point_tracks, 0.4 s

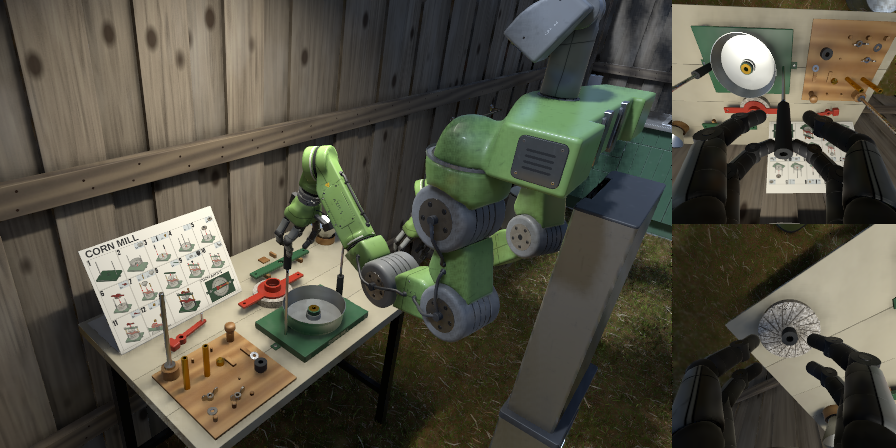R 255 103 1594, -12 81 57, -94 9 -32, 52, tips 19 -34 147, 18 34 147, -18 34 147, -18 -34 147. L -110 51 1204, -30 75 59, -65 30 -70, 40, tips 19 28 147, 18 -28 146, -18 -16 144, -18 16 144. Base. Camera 932, 7 -89 -46
0: (417.3, 224.5, 1.525)
1: (419.0, 251.9, 1.605)
2: (400.2, 254.2, 1.582)
3: (0.019, -0.034, 0.147)
4: (0.018, 0.034, 0.147)
5: (-0.018, 0.034, 0.147)
6: (-0.018, -0.034, 0.147)
10: (304.5, 207.3, 1.132)
11: (283.9, 246.8, 1.183)
12: (300.4, 239.3, 1.225)
13: (0.019, 0.028, 0.147)
14: (0.018, -0.028, 0.146)
15: (-0.018, -0.016, 0.144)
16: (-0.018, 0.016, 0.144)
base: (0.000, 0.000, 0.000)

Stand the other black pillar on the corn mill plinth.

0: (417.4, 224.5, 1.525)
1: (419.1, 251.9, 1.605)
2: (400.2, 254.2, 1.582)
3: (0.018, -0.035, 0.147)
10: (304.9, 209.9, 1.134)
11: (284.1, 249.1, 1.185)
12: (300.6, 241.5, 1.227)
15: (-0.018, -0.003, 0.138)
16: (-0.018, 0.002, 0.139)
